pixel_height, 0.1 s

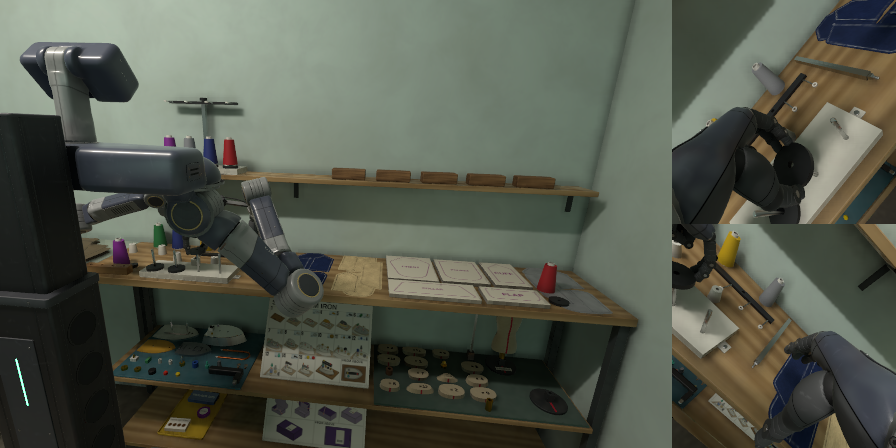R -236 365 1039, -1 100 9, -10 -9 99, 96, tips 15 -12 123, 21 106 124, 4 106 125, -13 107 122, -28 104 102. L -469 413 1127, 1 100 1, -45 1 -89, 48, tips 14 -10 124, 24 -73 126, 6 -73 125, -10 -42 56, -22 -41 51. Base. Camera 522, 1 27 96, 100 -3 0

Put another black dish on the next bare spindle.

R257244157500500500500t500500500i500500500r500500500 L197248103500500500485t502480498i499511498m500507497r500500500l500500500 B500500500
